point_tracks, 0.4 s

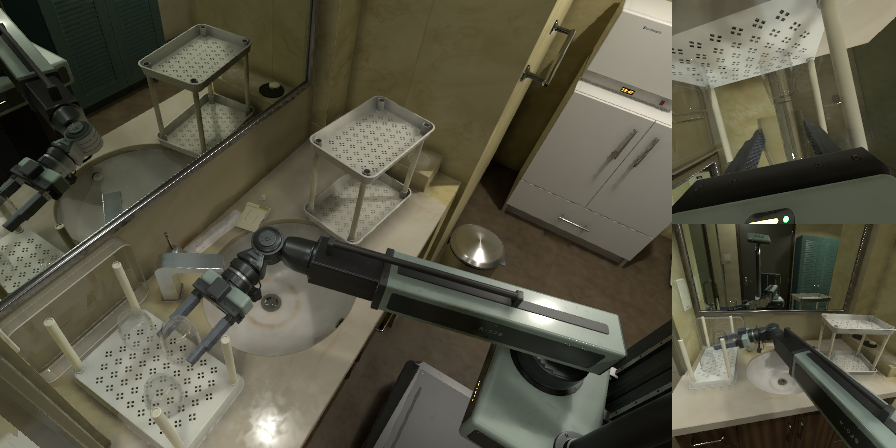R -292 225 794, -58 70 -41, 81 50 -30, 67. Camera 1791, 12 -65 -75
0: (222.9, 294.3, 0.843)
1: (162.1, 330.4, 0.807)
2: (194.7, 357.8, 0.780)

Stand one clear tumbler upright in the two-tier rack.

0: (232.2, 286.5, 0.856)
1: (173.4, 321.8, 0.818)
2: (203.3, 347.0, 0.794)
